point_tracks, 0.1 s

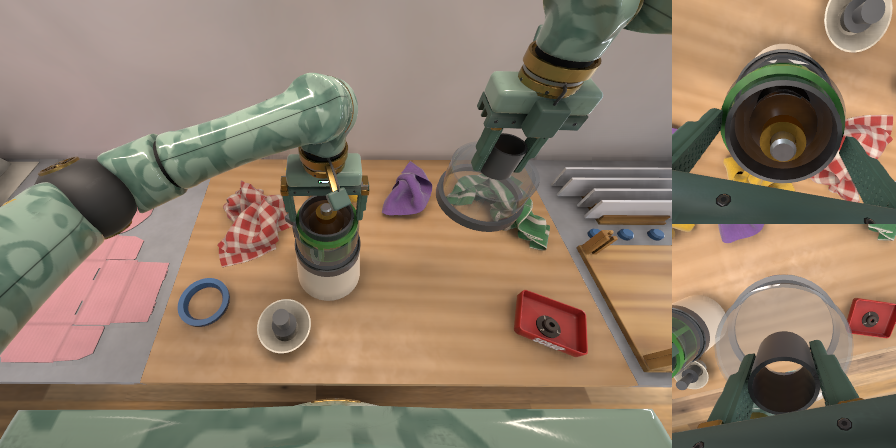R 238 -91 431, 0 57 82, 100 5 -3, 48. L -18 -20 535, 0 58 81, -100 2 -2, 110. Base. Head 0 54. Camera 661, 0 -58 -81
0: (545.9, 80.9, 0.333)
1: (474.4, 159.6, 0.432)
2: (521.3, 161.4, 0.430)
10: (322.9, 162.4, 0.437)
11: (289.2, 212.7, 0.534)
12: (360.9, 211.3, 0.536)
base: (0.000, 0.000, 0.000)
head: (-0.002, 0.950)

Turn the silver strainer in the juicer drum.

0: (546.1, 80.5, 0.332)
1: (477.9, 159.5, 0.431)
2: (517.9, 161.0, 0.429)
10: (322.9, 162.8, 0.437)
11: (290.6, 213.0, 0.534)
12: (359.5, 211.6, 0.535)
